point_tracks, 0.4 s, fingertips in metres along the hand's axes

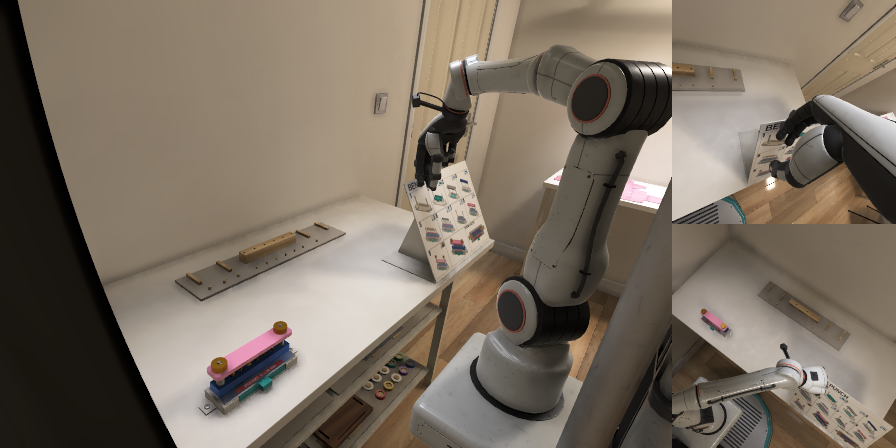R 257 -117 1096, -3 97 23, -11 -24 97, 41, tips 21 35 176, 34 98 178, 9 98 178, -14 57 93, -30 56 85. Base. Camera 1406, 7 -91 -41
0: (432.0, 136.1, 1.069)
1: (431.8, 182.1, 1.067)
2: (424.4, 179.1, 1.126)
3 thumb: (0.021, 0.035, 0.176)
4 index: (0.034, 0.098, 0.178)
5 middle: (0.009, 0.098, 0.178)
6 ring: (-0.014, 0.057, 0.093)
7 little: (-0.030, 0.056, 0.085)
base: (0.000, 0.000, 0.000)

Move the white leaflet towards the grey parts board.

0: (437.5, 123.6, 1.122)
1: (442.4, 167.2, 1.122)
2: (429.3, 165.4, 1.178)
3 thumb: (0.022, 0.035, 0.176)
5 middle: (0.009, 0.099, 0.178)
7 little: (-0.030, 0.056, 0.084)
